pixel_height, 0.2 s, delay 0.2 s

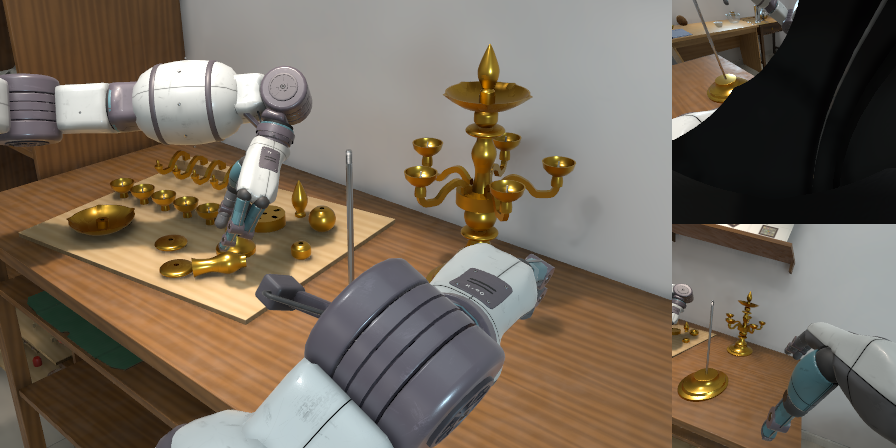R 96 387 565, 3 86 51, 65 -41 64, 119, tips 21 -14 152, 30 130 154, 6 130 155. L -200 575 1211, -51 86 2, -21 -15 97, 29, tips 21 -22 153, 22 -89 154, 8 -54 92. Base. Camera 664, -1 42 91, 100 3 0

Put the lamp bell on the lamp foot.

R460351277500500500500t500500500i500500500 L225239072500501500501t500499500i500497501m500500501 B500500500
